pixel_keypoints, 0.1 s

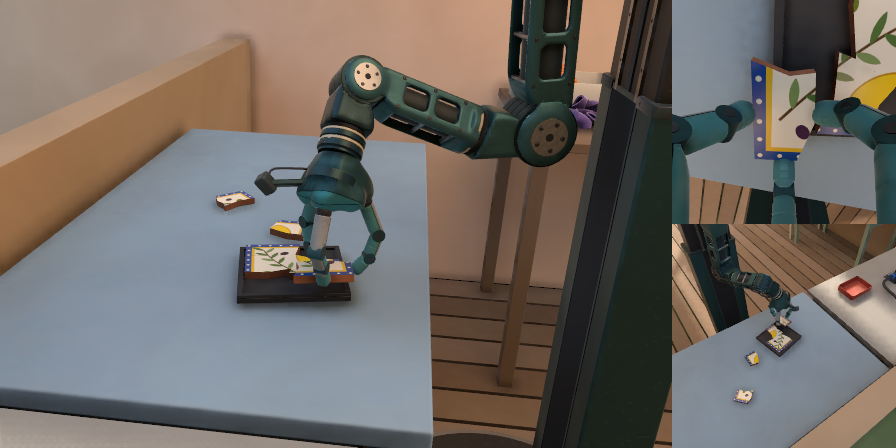R -4 56 888, -4 92 39, 36 -35 87, 49, tips 0 -33 152, 28 16 152, -28 16 152. Base. Camera 452, 3 -92 -39

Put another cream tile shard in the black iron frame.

R498437501488572508502549493t500507498i491495497m509495497
